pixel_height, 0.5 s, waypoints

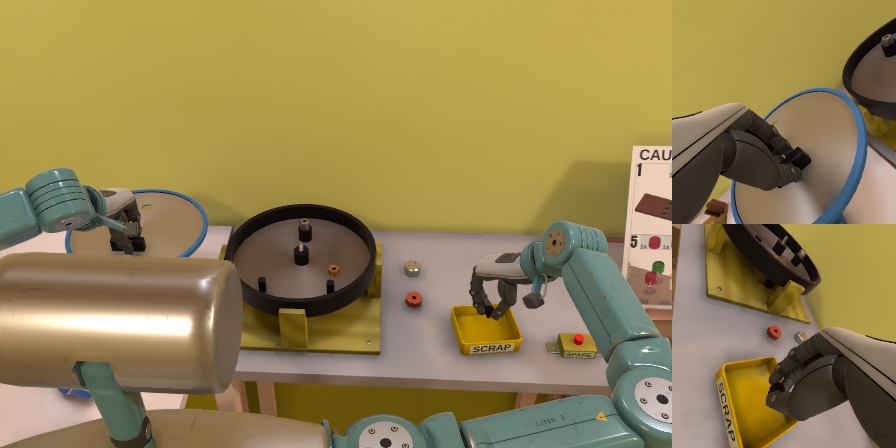R 252 807 785, 0 100 0, -67 0 75, 7, tips 15 35 124, 24 57 125, 7 57 125. L -346 687 826, 1 99 13, -6 14 -99, 8, tips 15 -37 125, 21 -60 127, 4 -60 126. Base. Camera 861, -1 62 78, 100 1 0

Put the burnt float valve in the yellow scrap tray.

R487312043500500500493t501513496i499494498m499494498 L128241174500500500492t500474489i499512496m501515493 B500500500
